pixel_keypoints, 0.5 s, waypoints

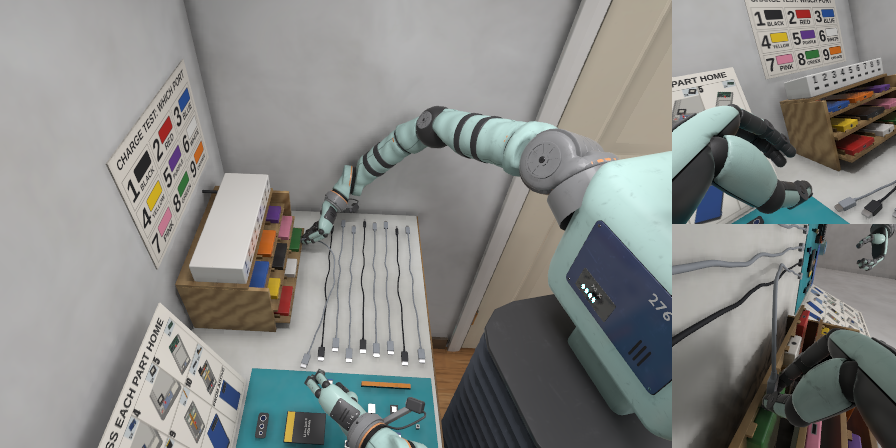R -84 39 1126, -78 49 39, 2 64 -76, 0, tips 13 31 104, 14 47 105, 6 38 53. L -11 283 751, -17 -1 99, 84 52 15, 26, tips 13 -20 104, 18 -58 105, 4 -58 105. Base. Camera 875, 0 -70 -71

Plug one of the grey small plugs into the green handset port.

R501487499466515502466525496t500495500i499505499m500500501 L505779500505743501481724500t500500500i500500500m500501500 B500500500
